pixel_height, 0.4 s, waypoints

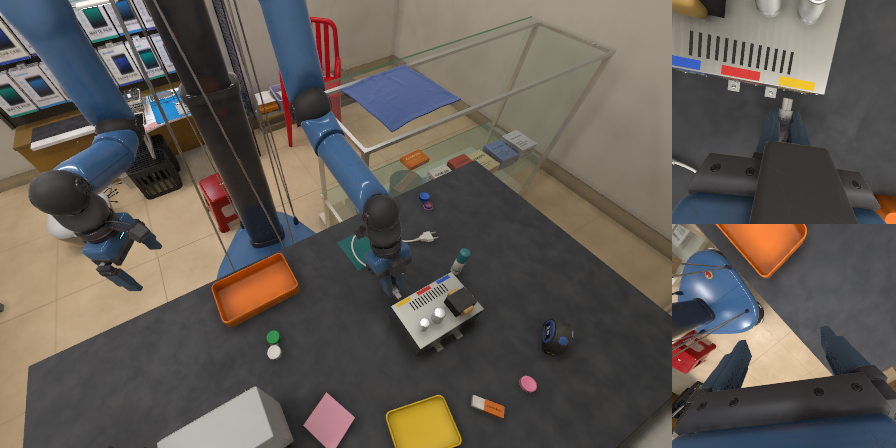R -445 572 333, 7 100 -3, -4 -3 -100, 94. L 109 707 332, 17 94 -31, -88 0 -48, 16. Base. Camera 757, -3 80 60, 100 4 0

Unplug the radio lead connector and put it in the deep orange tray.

R142262187499500500500 L406246133487501497484 B499500500
